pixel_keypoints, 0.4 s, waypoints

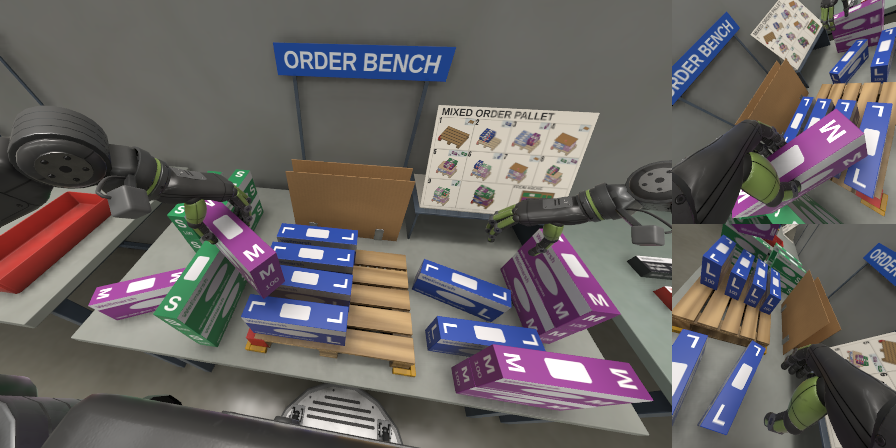R 406 44 514, 1 68 74, -85 -38 36, 68, tips 15 5 124, 21 88 125, 4 88 125, -12 88 122, -28 91 109. L -202 8 422, 0 69 73, -69 52 -50, 46, tips 16 -16 124, 21 -77 126, 4 -77 126, -13 -77 121, -28 -88 110. Base. Camera 653, 0 -68 -73

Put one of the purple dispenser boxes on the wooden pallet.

R801483443768545471726537432t499500501i500500500m500500500r500500500l500500500 L459435518454517540480508490t501466490i499519496m500511498r501504500l500499500 B500500500
